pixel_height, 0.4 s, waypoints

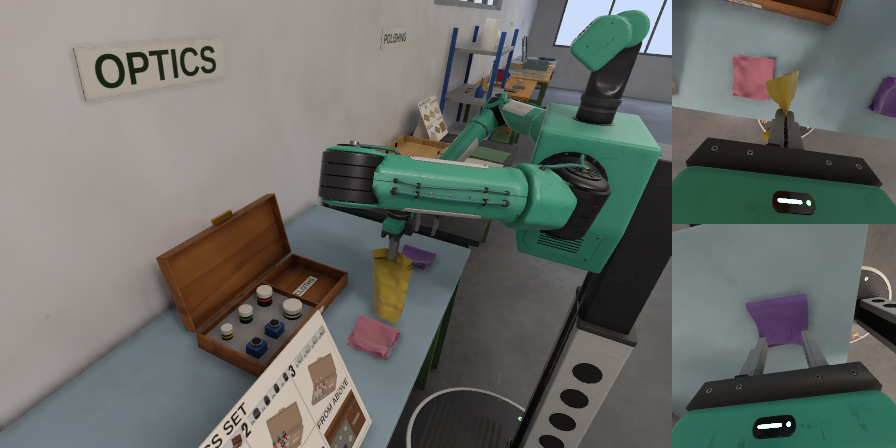R 370 711 1284, -4 100 -6, 89 1 -46, 50. L 194 600 937, 0 100 0, 46 0 89, 2. Base. Camera 829, 3 48 88, 100 -6 0

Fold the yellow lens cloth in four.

R424229118 L390256227500500500498 B500500500
